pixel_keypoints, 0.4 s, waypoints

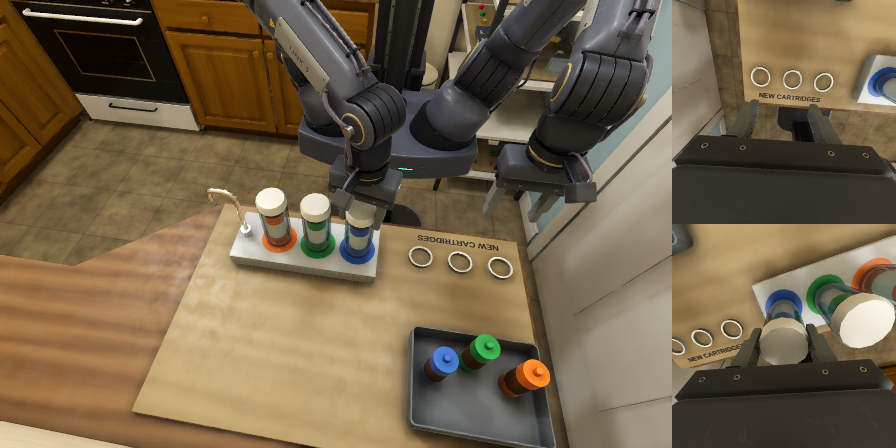R 46 -12 629, -1 58 81, -93 -30 20, 56. L 294 -22 566, -1 59 81, -99 -13 8, 64. Base. Camera 660, 1 -58 -81

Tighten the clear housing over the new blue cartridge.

R529422500530511483517470516 L710400500
